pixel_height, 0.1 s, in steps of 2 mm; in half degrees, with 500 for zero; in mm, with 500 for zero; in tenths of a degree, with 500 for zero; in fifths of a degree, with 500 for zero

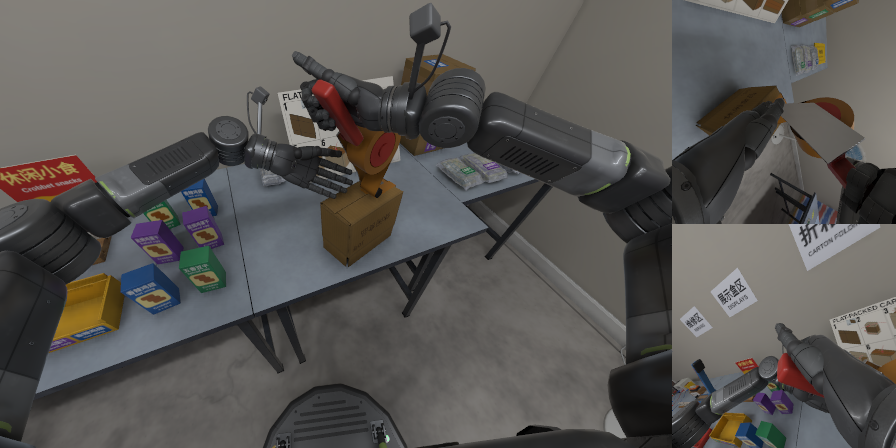R -62 176 374, -92 35 -19, -26 -15 95, 0, tips 65 96 80, 22 51 79, 5 38 74, -12 37 69, -29 47 71. L 12 297 405, 87 -7 -48, -39 -70 -60, 30, tips 55 -104 74, 27 -144 97, 5 -153 102, -18 -144 99, -39 -123 86. Base. Head -6 46. Camera 1373, 0 75 66, 100 0 0

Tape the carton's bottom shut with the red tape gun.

R282127594500499499500t500500500i500499497m500502496r500501496l500500500 L339173533497500502499i500500500m500500500r496493489l490497493 B500500500
